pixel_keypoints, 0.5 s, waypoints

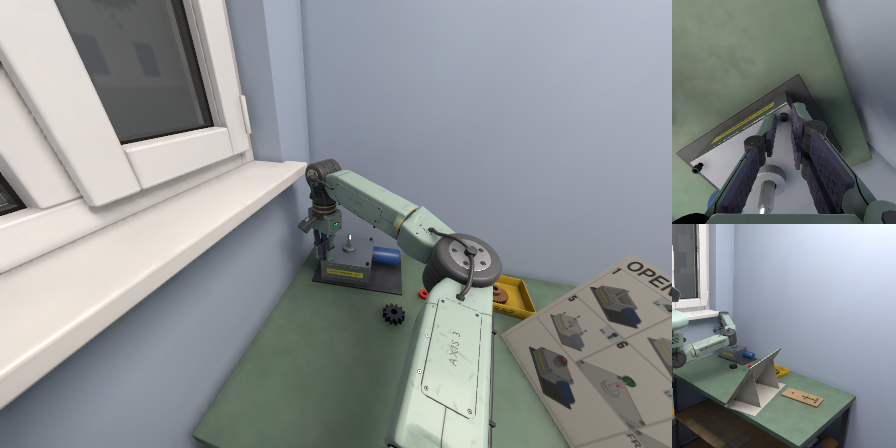R -30 89 699, 0 86 51, -71 -36 61, 16. Base. Camera 537, 0 -86 -51

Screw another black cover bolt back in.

R486491502492540527481544477 B500500500
